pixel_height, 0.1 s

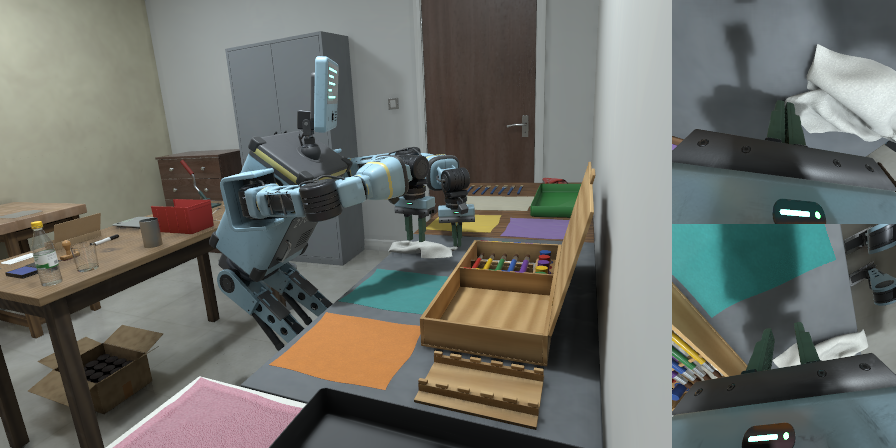R 201 399 1314, -1 100 0, -76 -1 65, 30. L 354 469 1440, 1 100 1, -98 1 22, 2. Base. Camera 495, -2 25 97, 100 9 0

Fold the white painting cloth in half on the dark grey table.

R420237090500500500501 L457237038500500500498
